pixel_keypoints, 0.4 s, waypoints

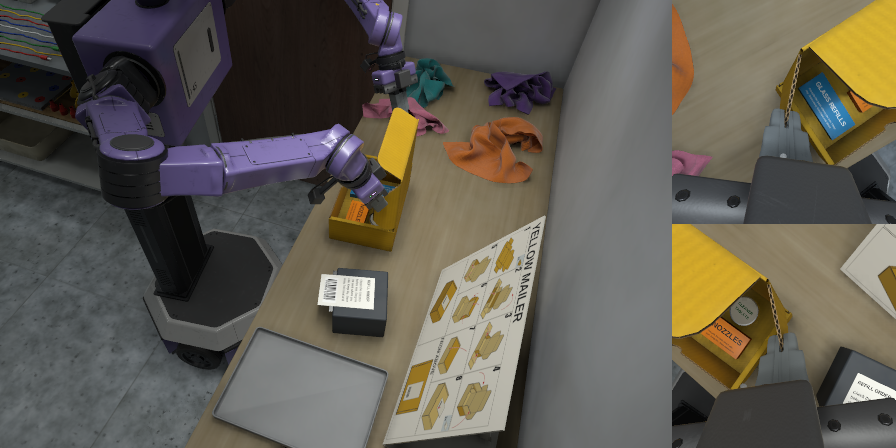R 88 -44 1051, 41 39 82, 50 66 -56, 2. L 162 -261 1234, 24 88 41, -85 39 -34, 2. Base. Camera 1766, 1 -64 -76

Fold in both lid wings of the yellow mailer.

R506403539533452517534459520 L535282487553350493556346494 B500500500
